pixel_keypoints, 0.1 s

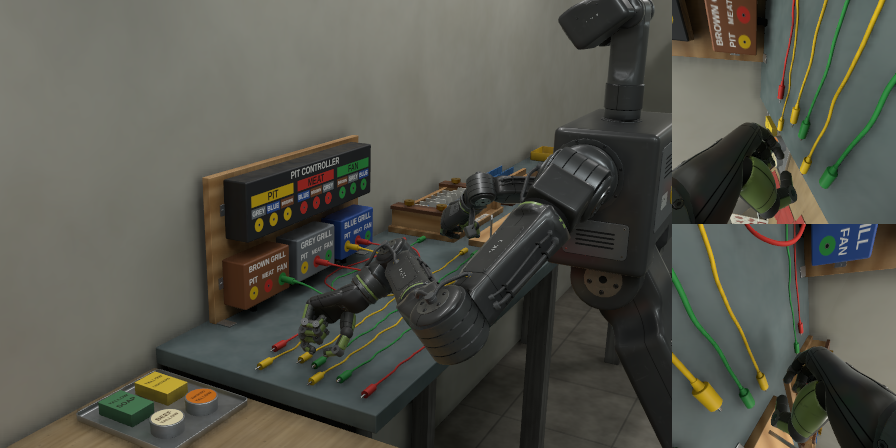R 338 36 2064, 44 52 73, -86 3 50, 9, tips 17 30 106, 18 64 108, 6 44 74, -10 40 66, -22 39 59. L -34 233 1383, -34 85 -40, 82 6 -57, 8, tips 17 -30 106, 18 -64 108, 7 -44 74, -10 -41 66, -21 -39 60. Base. Camera 653, 0 -96 -28

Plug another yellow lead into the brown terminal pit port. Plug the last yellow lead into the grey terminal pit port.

R611486503633523500621523503t501499501i500500500m500500500r500500500l500500500 L501613503487705500472701502t500501501i500500500m500500499r500500500l500500499 B500500500
